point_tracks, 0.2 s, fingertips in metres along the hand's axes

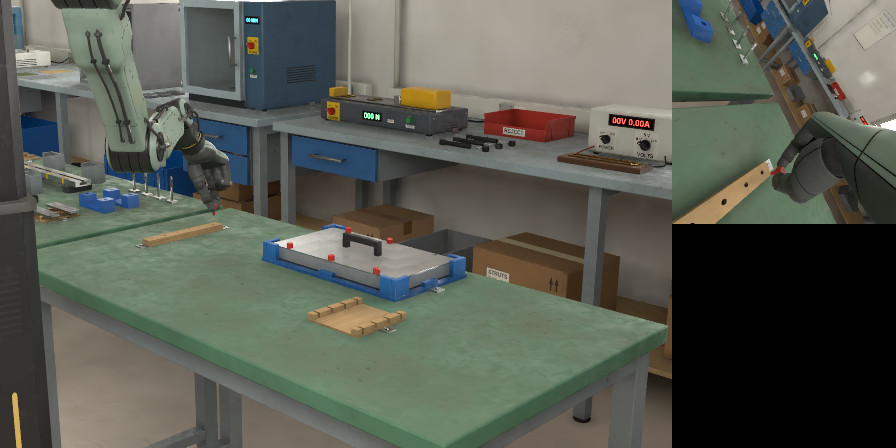R -297 -50 2359, 23 96 18, 30 -24 92, 0, tips 19 41 148, 22 68 150, 8 52 80, -13 50 71. Base. Camera 624, 0 -97 -26
0: (200.4, 154.5, 2.338)
1: (211.1, 203.2, 2.350)
2: (214.6, 201.4, 2.369)
3 thumb: (0.019, 0.041, 0.148)
4 index: (0.022, 0.068, 0.150)
5 middle: (0.008, 0.052, 0.080)
6 ring: (-0.013, 0.050, 0.071)
base: (0.000, 0.000, 0.000)

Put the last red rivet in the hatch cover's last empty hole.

0: (213.7, 142.2, 2.308)
1: (224.4, 191.6, 2.320)
2: (227.7, 189.9, 2.339)
3 thumb: (0.021, 0.050, 0.146)
4 index: (0.023, 0.059, 0.147)
5 middle: (0.008, 0.052, 0.077)
6 ring: (-0.013, 0.050, 0.069)
base: (0.000, 0.000, -0.001)
